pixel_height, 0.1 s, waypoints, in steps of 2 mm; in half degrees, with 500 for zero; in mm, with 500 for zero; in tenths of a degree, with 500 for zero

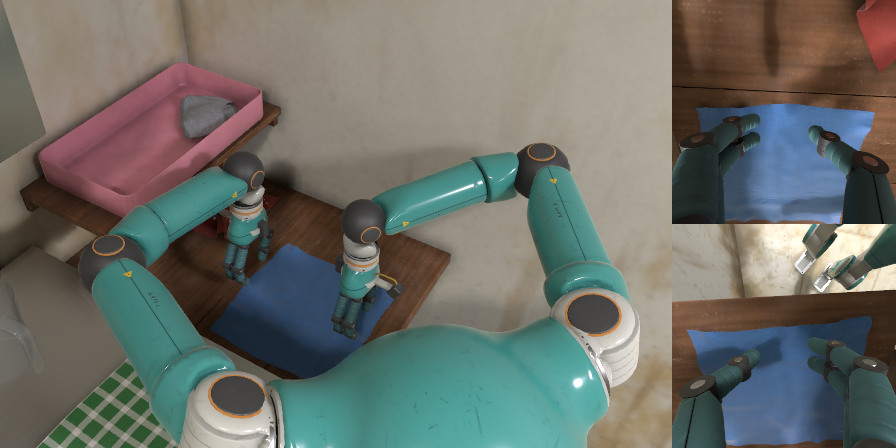R 55 966 785, 0 100 -2, -51 -2 -86, 52, tips 0 -35 146, 12 34 147, -12 34 147. L -150 966 911, -1 100 0, 52 1 85, 52, tips 0 35 146, 12 -34 146, -12 -34 147. Base. Camera 1848, 1 68 73, 100 -2 0

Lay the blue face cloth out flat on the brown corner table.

R358325420500500500501t500500500i500501500m500500500 L253280420499498500501t500500500i500500500m500500500 B500500500
